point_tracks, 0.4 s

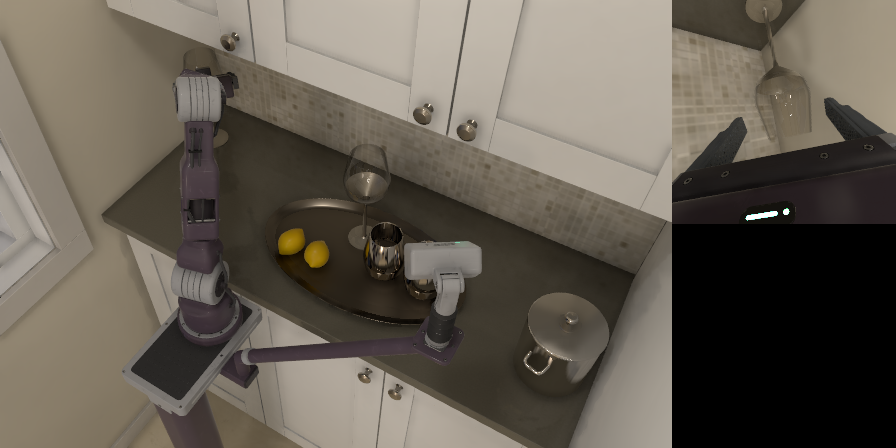R -309 -333 1556, -22 -33 92, -97 20 -16, 110. Camera 2116, 0 -65 -76
0: (205.5, 88.0, 1.445)
1: (230.7, 76.5, 1.566)
2: (175.5, 85.4, 1.545)

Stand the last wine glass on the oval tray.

0: (205.0, 86.5, 1.485)
1: (229.6, 74.9, 1.605)
2: (175.7, 83.6, 1.584)
